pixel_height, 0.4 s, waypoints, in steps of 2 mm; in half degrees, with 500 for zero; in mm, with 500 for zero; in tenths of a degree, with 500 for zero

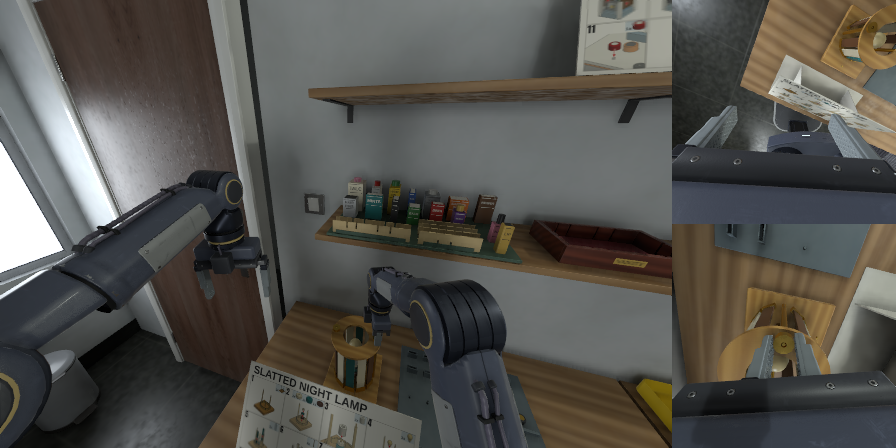R 128 612 492, 0 100 0, -2 0 -100, 25. L -210 331 381, 0 100 0, 100 0 5, 110. Base. Camera 1592, 0 41 91, 100 0 0

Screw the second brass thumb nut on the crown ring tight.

R375336490500482500514 L237290630 B500500500
